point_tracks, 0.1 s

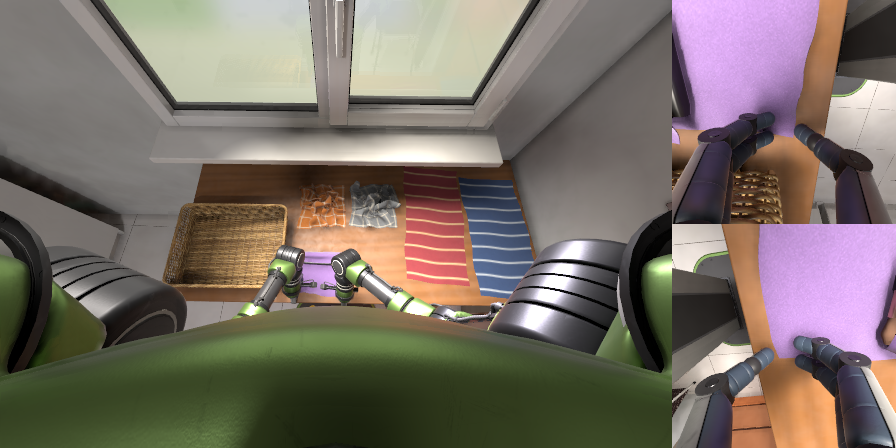R 31 268 980, 0 36 93, 4 -93 36, 21, tips 0 -20 145, 12 19 146, -12 19 146. L -151 254 986, 0 36 93, -9 93 -36, 21, tips 0 20 145, 12 -18 146, -12 -18 146. Base. Head 0 69. Camera 1027, 0 -36 -93
0: (343.8, 288.4, 0.868)
1: (342.8, 297.4, 0.973)
2: (343.0, 286.5, 0.987)
3: (0.000, -0.020, 0.145)
4: (0.012, 0.019, 0.146)
5: (-0.012, 0.019, 0.146)
10: (291.4, 283.7, 0.874)
11: (295.6, 293.2, 0.978)
12: (297.1, 282.5, 0.993)
13: (0.000, 0.020, 0.145)
14: (0.012, -0.018, 0.146)
15: (-0.012, -0.018, 0.146)
base: (0.000, 0.000, 0.000)
head: (-0.001, 1.200)

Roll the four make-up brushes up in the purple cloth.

0: (344.1, 287.7, 0.871)
1: (343.0, 295.7, 0.977)
2: (343.2, 287.1, 0.989)
3: (0.000, -0.016, 0.145)
4: (0.012, 0.015, 0.146)
5: (-0.012, 0.014, 0.146)
10: (291.5, 283.2, 0.876)
11: (295.8, 291.6, 0.982)
12: (297.0, 283.3, 0.994)
13: (0.000, 0.015, 0.145)
14: (0.012, -0.013, 0.146)
15: (-0.012, -0.014, 0.146)
